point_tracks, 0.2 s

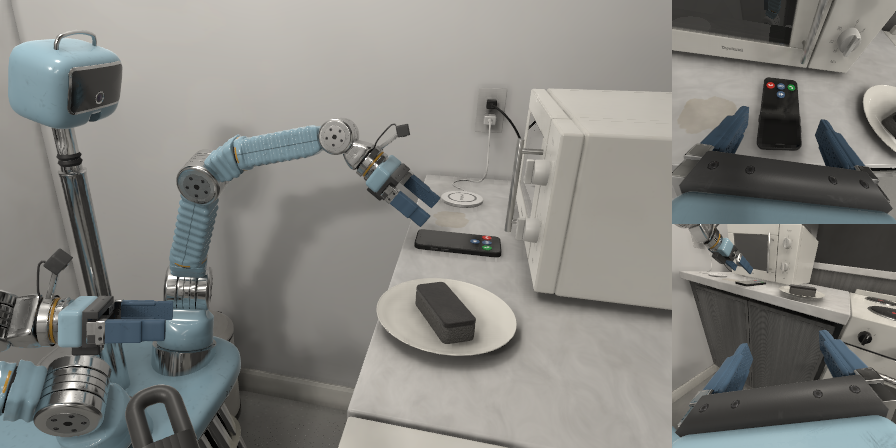R -254 138 717, 97 3 22, 22 8 -97, 94. L 177 -31 969, 77 64 -5, -36 37 -86, 94. Camera 1335, 0 -92 -39
0: (69.1, 319.4, 0.691)
1: (164.3, 308.7, 0.773)
2: (154.5, 330.1, 0.662)
10: (378.2, 168.1, 0.974)
11: (419.3, 217.5, 0.920)
12: (431.1, 197.8, 1.018)

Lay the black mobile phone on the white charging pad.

0: (69.3, 319.5, 0.691)
1: (164.5, 308.9, 0.773)
2: (154.7, 330.2, 0.662)
10: (391.7, 177.2, 0.967)
11: (436.0, 226.8, 0.916)
12: (443.3, 205.7, 1.016)
